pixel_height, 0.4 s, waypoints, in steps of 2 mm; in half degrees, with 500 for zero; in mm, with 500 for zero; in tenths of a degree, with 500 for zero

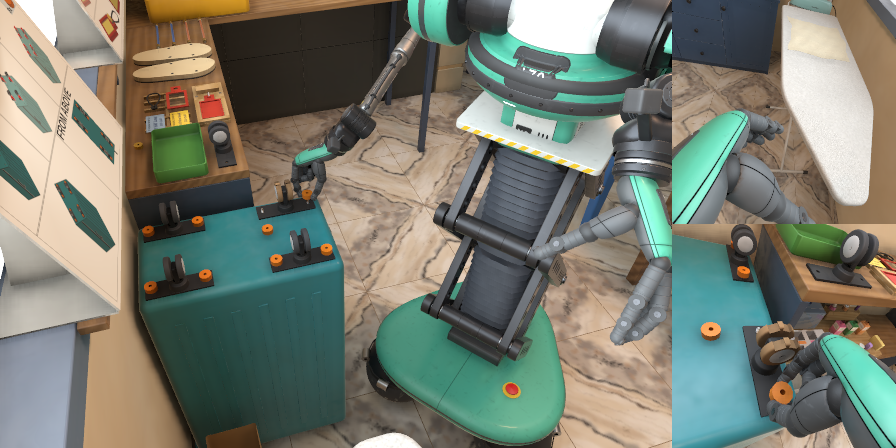R -84 822 994, -10 97 -24, -94 -1 35, 10, tips 16 30 124, 16 63 125, 7 45 63, -10 43 56, -22 42 50. L 260 458 381, -67 70 -23, -51 -21 84, 96, tips 15 12 123, 21 -106 124, 4 -106 125, -13 -107 122, -28 -104 102. Base. Camera 1568, -1 68 73, 100 2 0

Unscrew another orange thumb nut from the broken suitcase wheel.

R308199373500559500490t501515495i502487496m500500500r500500500l500500500 L580290555 B500500500
